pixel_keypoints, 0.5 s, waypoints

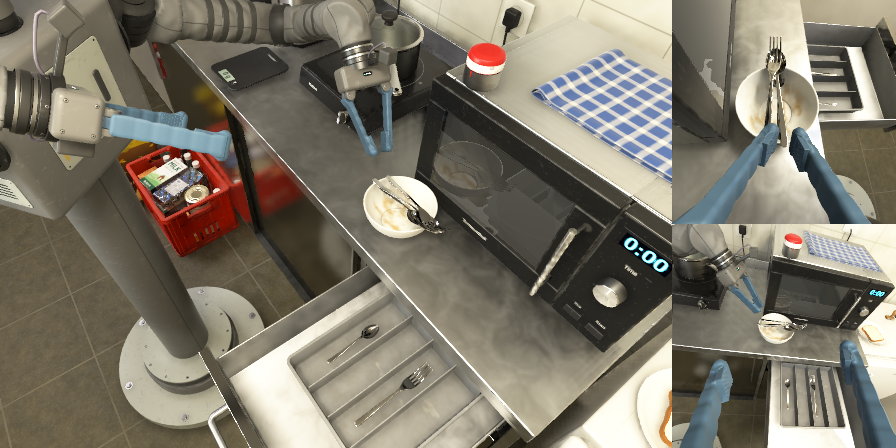R -175 -114 570, 76 4 65, 60 34 -72, 124. L 85 -153 898, 24 94 22, -91 30 -27, 14. Camera 1660, -1 -62 -79

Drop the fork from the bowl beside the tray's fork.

R256336500342349500385382500 L542315505549408507564400506
